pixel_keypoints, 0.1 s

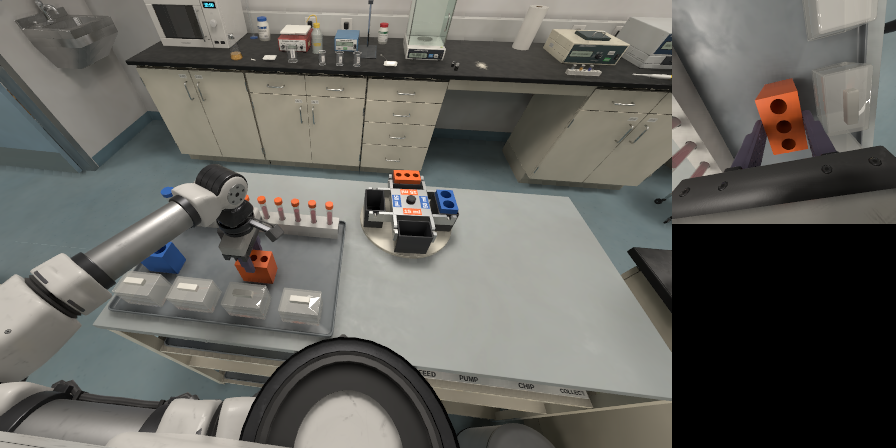R -196 81 613, 0 65 76, -11 76 -64, 46. Base. Head 6 50. Camera 611, 0 -64 -77

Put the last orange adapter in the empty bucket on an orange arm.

R402494479419530478413559487 B500500500
